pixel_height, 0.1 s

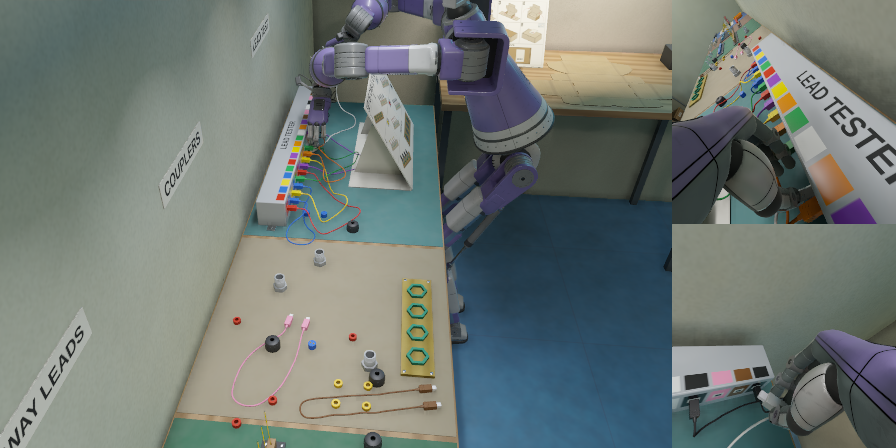R -7 784 1927, 0 100 1, -64 -1 77, 8, tips 15 34 124, 24 57 125, 6 56 126, -10 43 56. L -71 914 1652, 0 100 1, 10 -1 99, 20, tips 15 -29 124, 24 -64 125, 6 -65 126, -10 -40 66. Base. Camera 966, 0 60 80, 100 1 0

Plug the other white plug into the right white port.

R333060224500484500492t501520493i498491497m500490495r500500500 L315135067500500500501t499501500i500500501m500500500r500500500
